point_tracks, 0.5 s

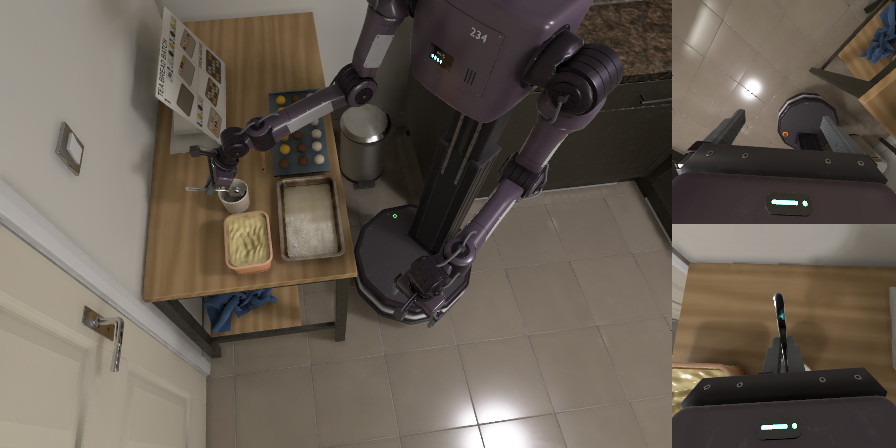R -377 -105 1319, -52 54 67, -27 -84 47, 9. L 198 210 1131, 0 49 87, -68 -64 36, 110. Base. Camera 2014, 1 -49 -87
0: (222.2, 162.6, 1.239)
1: (209.0, 191.7, 1.312)
2: (207.7, 184.0, 1.326)
10: (420.6, 288.5, 1.026)
11: (394.1, 287.9, 1.154)
12: (432.1, 323.7, 1.108)
base: (0.000, 0.000, 0.000)

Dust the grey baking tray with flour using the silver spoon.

0: (201.1, 156.1, 1.193)
1: (199.7, 185.9, 1.284)
2: (198.8, 180.4, 1.293)
10: (420.6, 288.5, 1.026)
11: (394.0, 287.8, 1.154)
12: (432.1, 323.6, 1.108)
